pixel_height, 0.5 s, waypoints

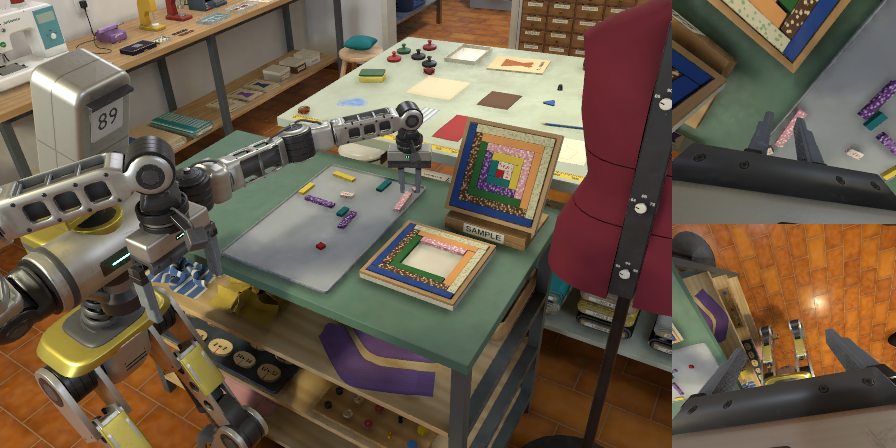R -267 558 678, 0 100 0, -57 0 -82, 110. L 133 839 1388, 0 100 0, -99 0 16, 29. Base. Camera 927, -4 56 83, 100 8 0

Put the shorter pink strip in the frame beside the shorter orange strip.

R185288369 L401179085500534500500 B500500500
